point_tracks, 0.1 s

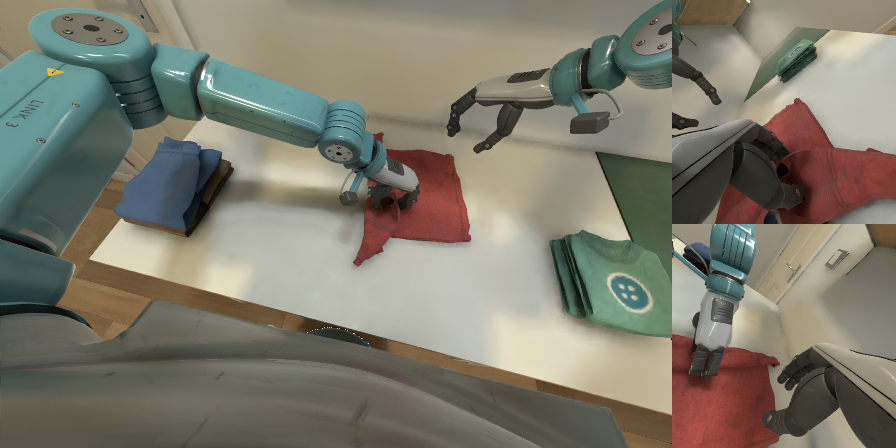R 251 -165 429, -5 41 91, -68 -68 27, 41, tips 15 19 124, 21 75 125, 4 75 125. L 122 -43 502, 4 46 89, -99 11 -2, 38, tips 15 -20 125, 21 -74 125, 4 -74 126. Base. Head 12 62. Camera 453, 0 -47 -88
0: (515.8, 72.5, 0.319)
1: (479.8, 146.1, 0.420)
2: (453.2, 127.5, 0.437)
3: (0.015, 0.019, 0.124)
4: (0.021, 0.075, 0.125)
5: (0.004, 0.075, 0.125)
10: (401.8, 167.3, 0.396)
11: (376.7, 205.3, 0.502)
12: (402.4, 202.5, 0.503)
13: (0.015, -0.020, 0.125)
14: (0.021, -0.074, 0.125)
15: (0.004, -0.074, 0.126)
base: (0.000, 0.000, 0.000)
head: (0.210, 1.082)

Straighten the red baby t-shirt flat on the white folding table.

0: (515.5, 72.7, 0.320)
1: (479.6, 146.2, 0.420)
2: (453.1, 127.7, 0.437)
4: (0.021, 0.075, 0.126)
10: (401.8, 167.3, 0.396)
11: (378.7, 205.1, 0.502)
12: (400.5, 202.7, 0.502)
13: (0.015, -0.025, 0.125)
14: (0.021, -0.069, 0.125)
15: (0.004, -0.069, 0.126)
